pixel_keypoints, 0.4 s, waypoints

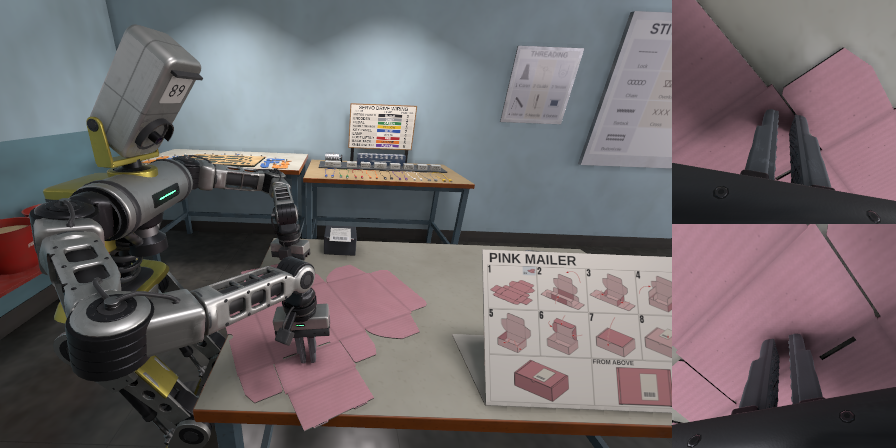R -62 290 662, 8 92 38, -100 7 4, 11. L -134 166 953, 6 94 34, 94 7 -34, 12. Base. Camera 541, 4 -92 -39

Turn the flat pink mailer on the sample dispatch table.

R452625526467688527450690525 L459524526467573529460573524 B500500500
